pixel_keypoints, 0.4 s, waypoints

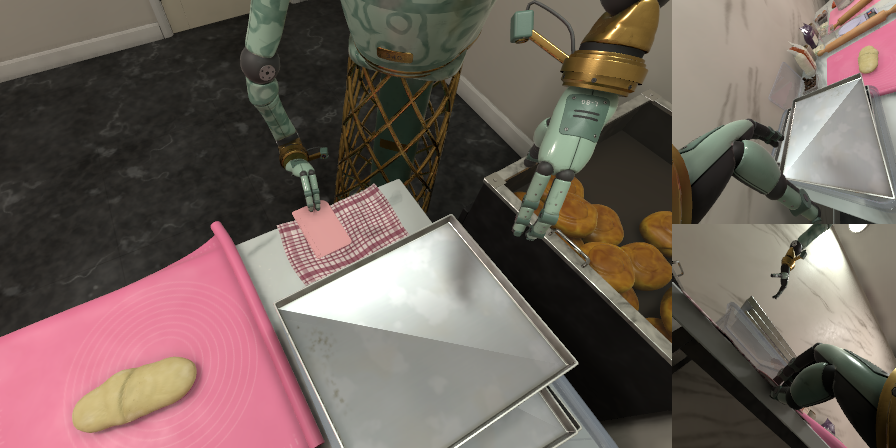R -45 -38 793, 25 97 -2, 13 -5 -99, 1, tips 13 35 104, 18 47 106, 3 49 104. L 212 -35 419, 1 53 85, 32 -81 50, 81, tips 13 10 103, 18 -89 104, 3 -90 105. Camera 1355, -1 -53 -85

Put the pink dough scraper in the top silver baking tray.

R463376462477462459477461466t501508497i499490496m500499499 L749324500693403500686507500
